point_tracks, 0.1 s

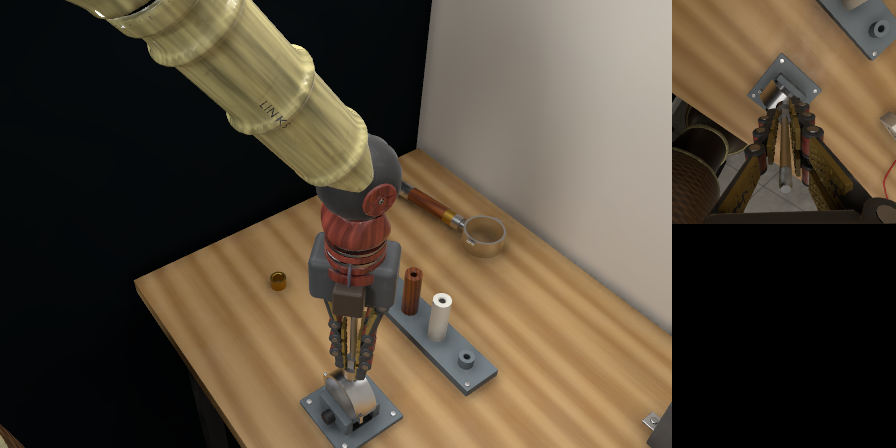R 20 158 820, 0 73 68, 98 13 -13, 13. Base. Camera 805, 0 -73 -69
0: (353.3, 287.6, 0.738)
1: (337.9, 351.4, 0.822)
2: (364.4, 355.6, 0.818)
base: (0.000, 0.000, 0.000)

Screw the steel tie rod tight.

0: (353.5, 287.5, 0.738)
1: (337.0, 344.1, 0.830)
2: (366.4, 361.9, 0.811)
